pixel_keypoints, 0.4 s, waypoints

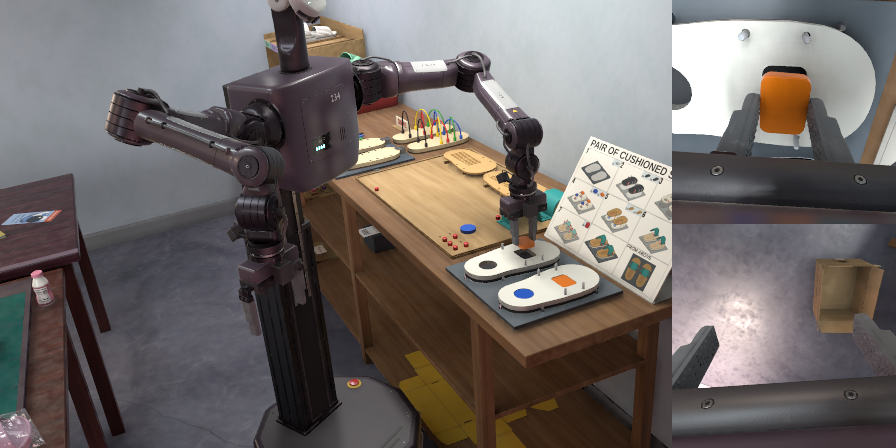R -107 163 1317, 12 90 42, 64 -40 66, 110. L 490 36 1855, 13 90 41, 94 -24 23, 38. Base. Camera 953, -13 -90 -42

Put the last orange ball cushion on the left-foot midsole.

R431545500417656500465605500 L685465502694524502678532502 B500500500
